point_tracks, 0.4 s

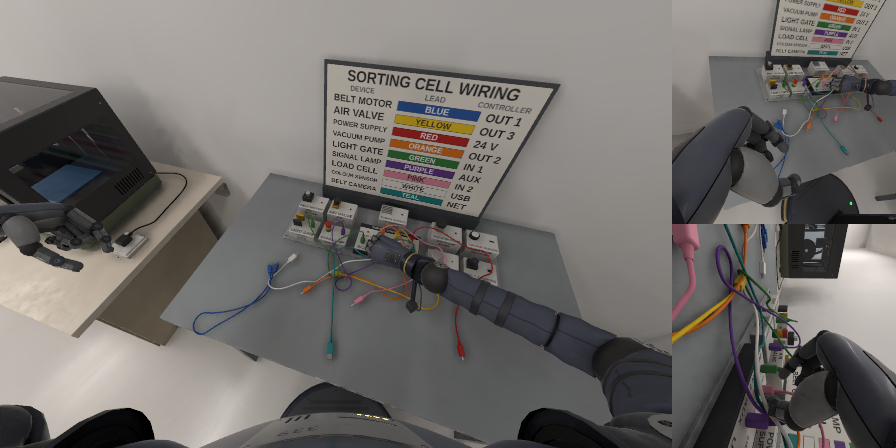R 128 68 747, -2 -24 97, -97 -24 -8, 13, tips 17 26 124, 15 66 125, 6 43 74, -10 41 66, -21 39 59. L -411 51 400, 64 73 24, -35 56 -75, 17, tips 15 -25 124, 15 -70 126, 6 -43 74, -10 -40 66, -21 -39 60. Base. Head 0 50. Camera 1497, 0 -64 -77
0: (384.7, 260.0, 0.631)
1: (381.2, 246.1, 0.748)
2: (371.0, 243.6, 0.746)
3: (0.017, 0.026, 0.124)
4: (0.015, 0.066, 0.125)
5: (0.006, 0.043, 0.074)
6: (-0.010, 0.041, 0.066)
7: (-0.021, 0.039, 0.059)
10: (19.4, 199.4, 0.370)
11: (75.5, 261.4, 0.386)
12: (100.4, 246.9, 0.414)
13: (0.015, -0.025, 0.124)
14: (0.015, -0.070, 0.126)
15: (0.006, -0.043, 0.074)
16: (-0.010, -0.040, 0.066)
17: (-0.021, -0.039, 0.060)
base: (0.000, 0.000, 0.000)
head: (0.000, 0.881)

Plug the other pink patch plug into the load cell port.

0: (391.3, 255.5, 0.557)
1: (386.2, 247.8, 0.677)
2: (374.0, 243.4, 0.675)
3: (0.015, 0.024, 0.124)
4: (0.015, 0.069, 0.125)
6: (-0.010, 0.040, 0.066)
10: (18.6, 199.7, 0.369)
11: (75.0, 261.8, 0.385)
12: (99.9, 247.3, 0.412)
15: (0.006, -0.044, 0.074)
